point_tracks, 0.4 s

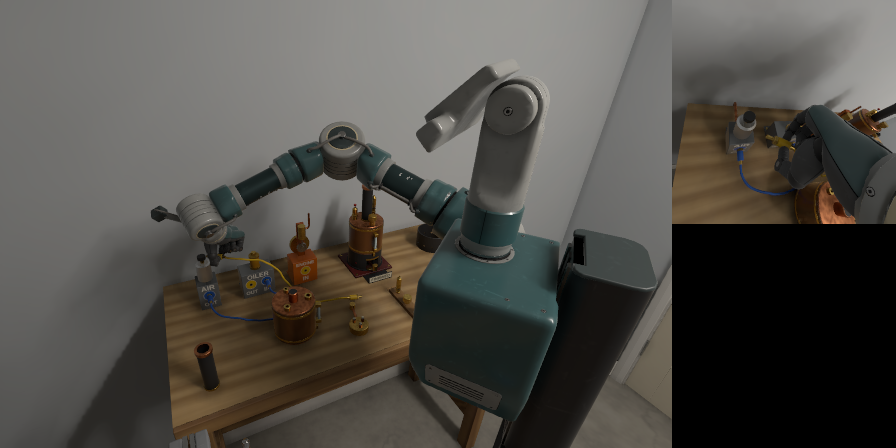R -286 91 915, -12 83 54, 17 -52 84, 0, tips 17 36 105, 19 57 107, 7 45 63, -10 42 56, -22 42 51. Base. Camera 701, 0 -87 -49
0: (217.2, 219.3, 0.850)
1: (217.9, 262.3, 0.907)
2: (221.4, 257.4, 0.923)
3: (0.017, 0.036, 0.105)
4: (0.019, 0.057, 0.107)
5: (0.007, 0.045, 0.063)
6: (-0.010, 0.042, 0.056)
7: (-0.022, 0.042, 0.051)
base: (0.000, 0.000, 0.000)

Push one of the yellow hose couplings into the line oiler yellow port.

0: (230.6, 242.9, 0.873)
1: (231.5, 281.6, 0.935)
2: (237.3, 277.0, 0.950)
3: (0.022, 0.062, 0.086)
4: (0.026, 0.030, 0.085)
7: (-0.022, 0.041, 0.052)
